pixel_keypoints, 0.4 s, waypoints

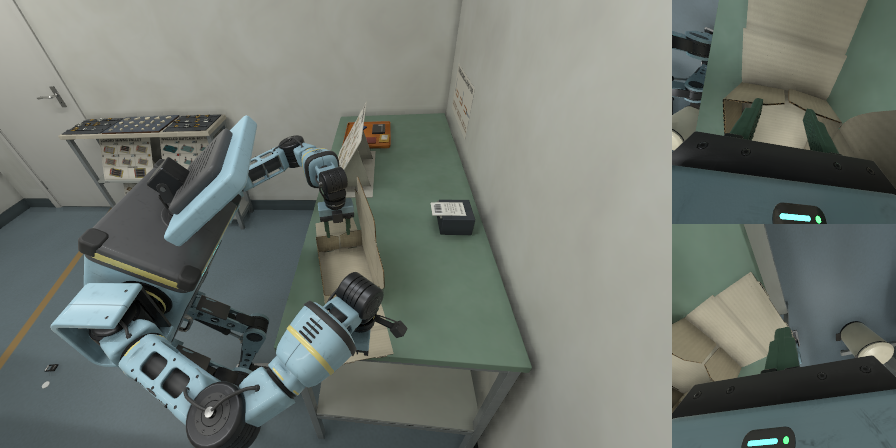R 58 294 756, 5 74 67, -16 67 -73, 0. L 7 28 1082, 8 76 64, 99 -15 6, 58. Base. Camera 802, -8 -76 -64

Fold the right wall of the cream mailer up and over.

R527665545527694541529710534 L499473508512511507493516508 B500500500
